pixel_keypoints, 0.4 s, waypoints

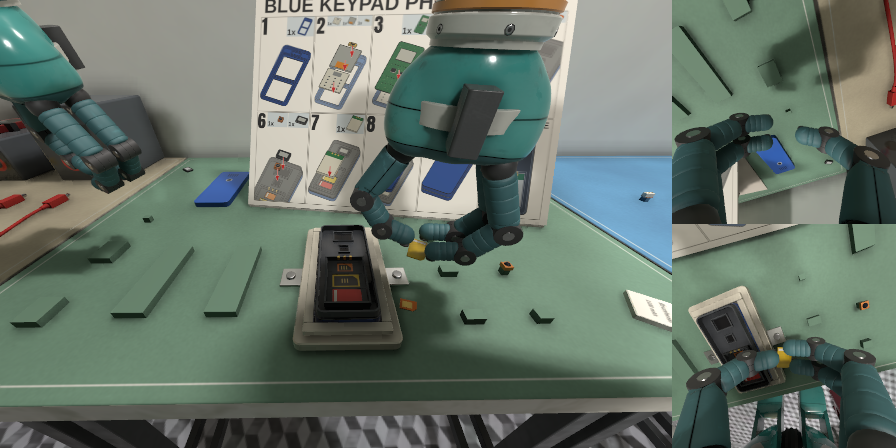R 74 20 219, -3 79 62, 96 19 -20, 6, tips 0 -13 129, 12 7 129, -12 13 131. L -259 -51 273, -1 70 71, -90 -31 29, 21, tips 0 20 129, 12 -18 131, -12 -18 130. Base. Head 17 34. Camera 188, 0 -83 -56

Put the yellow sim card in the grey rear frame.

R597288426547528425566520481t500502499i500500500m500495498 L171241501260424503285440498t500500500i500500500m500500500 B500500500
